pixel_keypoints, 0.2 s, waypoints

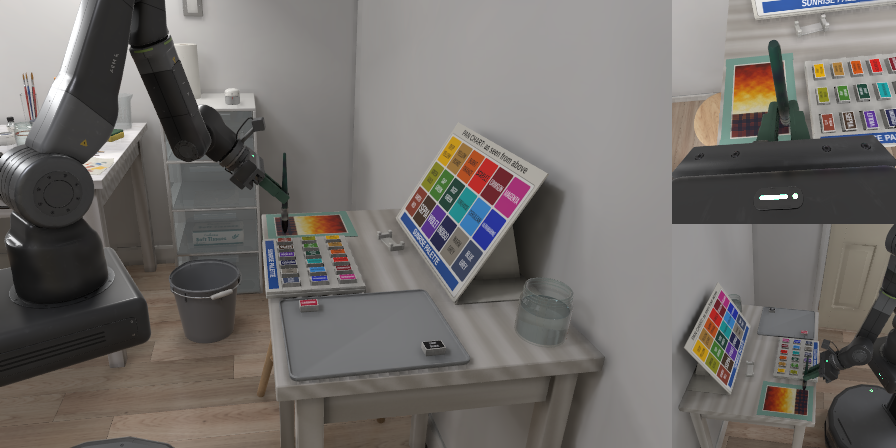R -118 -63 1170, 71 60 37, 15 38 -91, 12. Base. Camera 1292, 2 -92 -39

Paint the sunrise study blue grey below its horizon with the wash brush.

R399405500442455497441460502 B500500500
